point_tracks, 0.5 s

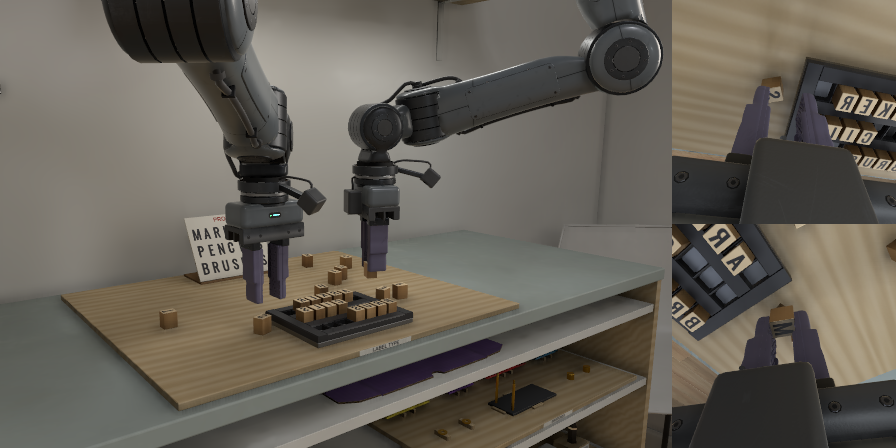R 59 59 945, 0 98 18, -25 -17 95, 19. L -95 91 820, 0 98 17, 78 -11 61, 26. Base. Camera 296, 0 -98 -17
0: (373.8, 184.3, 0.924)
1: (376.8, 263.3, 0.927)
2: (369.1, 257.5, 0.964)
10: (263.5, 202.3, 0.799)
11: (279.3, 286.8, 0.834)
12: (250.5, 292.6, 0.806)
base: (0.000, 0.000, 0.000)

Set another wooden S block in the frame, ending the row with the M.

0: (358.2, 187.6, 0.899)
1: (363.1, 267.7, 0.908)
2: (351.1, 263.9, 0.931)
10: (255.7, 209.2, 0.792)
11: (267.6, 292.9, 0.832)
12: (246.5, 301.4, 0.793)
